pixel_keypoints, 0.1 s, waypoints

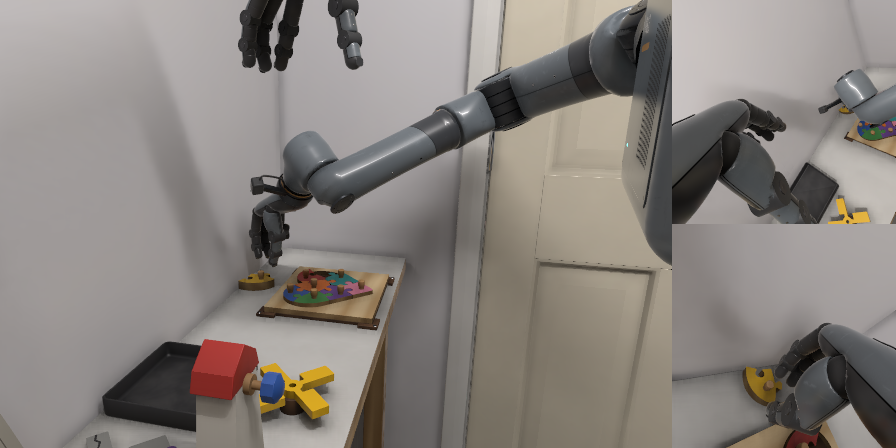R -125 56 932, -8 96 26, -52 -27 81, 28, tips 16 25 123, 26 69 125, 6 69 124, -13 40 66. L -28 -180 548, -1 96 27, 76 18 -62, 96, tips 17 13 122, 29 -106 123, 6 -107 125, -18 -107 121. Base. Camera 376, 1 -96 -27

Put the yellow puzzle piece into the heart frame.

R431454511429553515425541514t500500500i500500500m500500500r500500500 L472104500515249500436253499 B500500500
